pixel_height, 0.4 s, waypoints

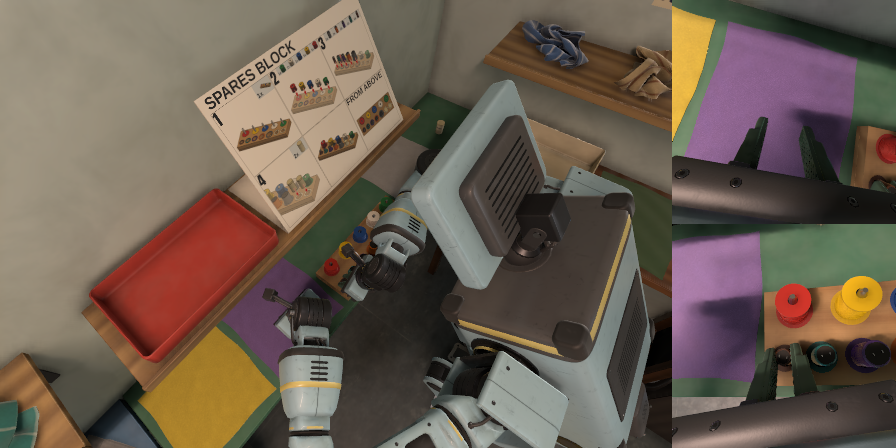R -28 920 396, -47 84 28, 50 0 86, 17. L -171 885 301, -38 86 33, 64 -1 77, 38. Base. Camera 969, -5 84 54, 100 6 0

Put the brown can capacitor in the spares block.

R344280049500500500513 L288311083 B500500500
